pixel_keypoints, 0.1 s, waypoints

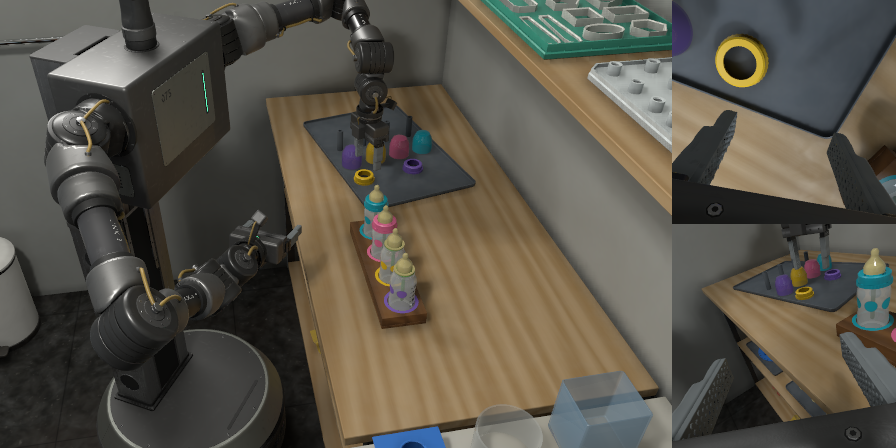R -130 5 1462, 33 -40 86, 94 20 -27, 88. L 86 -176 1785, -1 80 60, 53 51 -67, 75. Base. Camera 1855, 1 -80 -61

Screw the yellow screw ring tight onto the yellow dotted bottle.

R417537499418495499463510500 L530343528541411530517391523 B500500500
